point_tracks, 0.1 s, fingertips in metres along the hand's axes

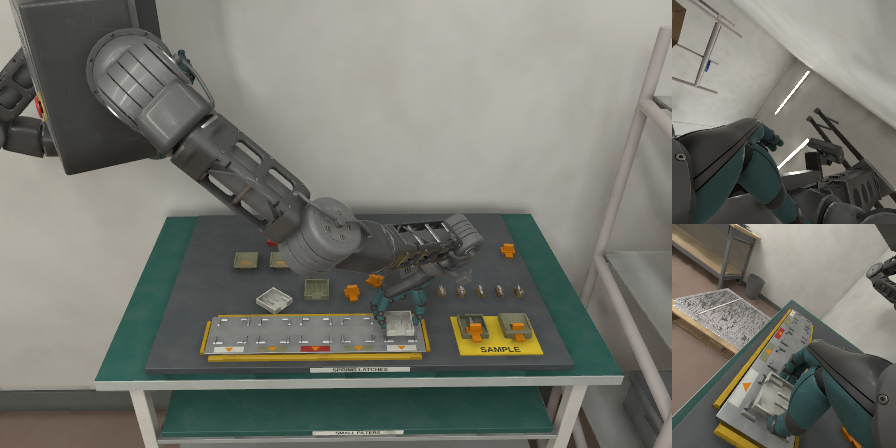R 132 200 1196, -1 85 53, -100 0 -1, 51, tips 15 14 124, 24 79 126, 7 80 125, -10 42 56. L -371 -333 1178, -24 -55 -80, -97 13 21, 96, tips 15 12 123, 21 -106 124, 4 -106 125, -13 -107 122. Base. Camera 873, 0 -84 -54
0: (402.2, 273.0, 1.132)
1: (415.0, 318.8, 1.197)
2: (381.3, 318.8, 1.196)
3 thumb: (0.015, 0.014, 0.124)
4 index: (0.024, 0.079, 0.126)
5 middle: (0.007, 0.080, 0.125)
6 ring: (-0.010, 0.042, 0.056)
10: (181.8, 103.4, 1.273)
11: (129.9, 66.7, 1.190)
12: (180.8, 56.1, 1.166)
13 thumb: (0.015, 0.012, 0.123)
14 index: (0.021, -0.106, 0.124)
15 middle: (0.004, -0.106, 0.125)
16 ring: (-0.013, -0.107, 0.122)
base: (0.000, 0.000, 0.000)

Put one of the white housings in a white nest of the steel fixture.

0: (402.1, 274.2, 1.135)
1: (411.4, 320.1, 1.199)
2: (384.7, 320.1, 1.198)
3 thumb: (0.016, 0.034, 0.121)
4 index: (0.023, 0.069, 0.124)
5 middle: (0.006, 0.069, 0.123)
10: (181.8, 103.4, 1.273)
11: (129.9, 66.7, 1.190)
12: (180.8, 56.0, 1.166)
